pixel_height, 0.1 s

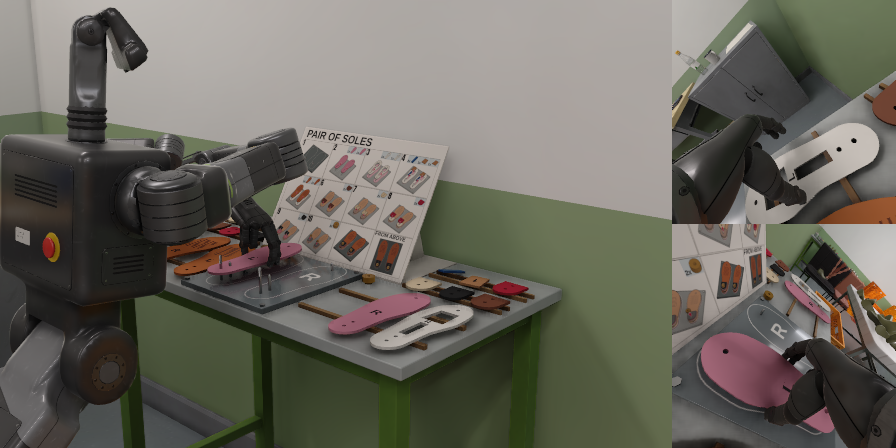R -172 540 1748, 1 100 0, 72 -1 -69, 75, tips 15 3 125, 24 94 126, 6 92 126, -10 43 56, -22 42 51. L -451 536 1987, 0 100 0, 72 0 -69, 90, tips 15 6 124, 24 -100 125, 6 -100 125, -10 -40 66, -21 -39 60. Base. Camera 582, 0 26 97, 100 1 0

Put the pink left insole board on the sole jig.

R258260029500500500485t501521500i500488501m499489499r500500500l501499501 L153225045500500500501t500501500m500500500r500500500l500500500 B500500500
